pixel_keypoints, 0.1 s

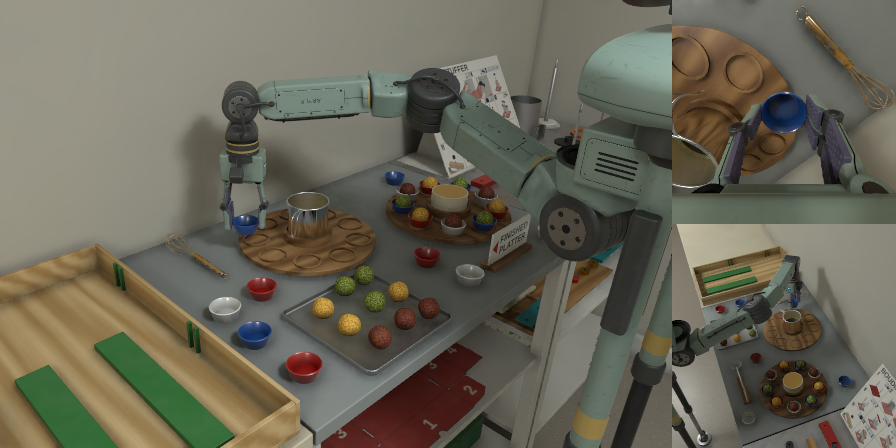R -187 -10 1229, -3 89 45, -100 -5 2, 54. Base. Camera 1445, 2 -89 -45

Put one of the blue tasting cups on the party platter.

R416407517433490512403485520 B500500500
